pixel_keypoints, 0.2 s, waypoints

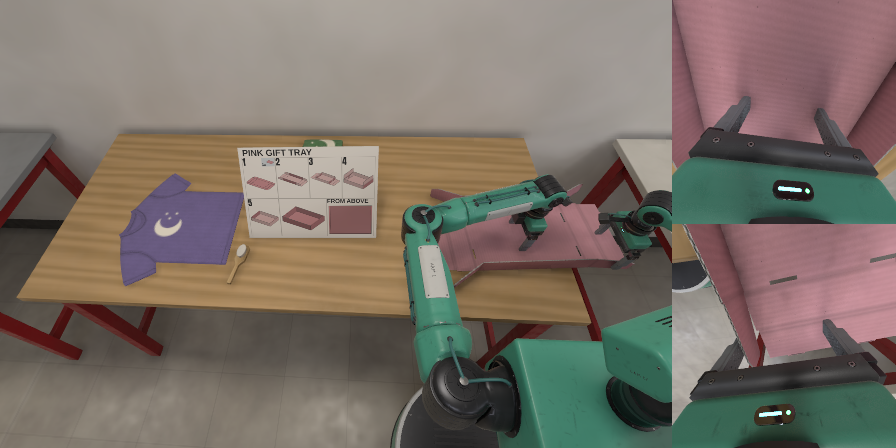R 823 74 1065, 4 54 84, 0 -84 55, 110. L 585 32 1131, 4 58 81, 1 82 -58, 95. Base. Camera 1777, -4 -58 -81

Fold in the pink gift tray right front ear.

R789490518773550518756496516 L693485511684543508672495512 B500500500
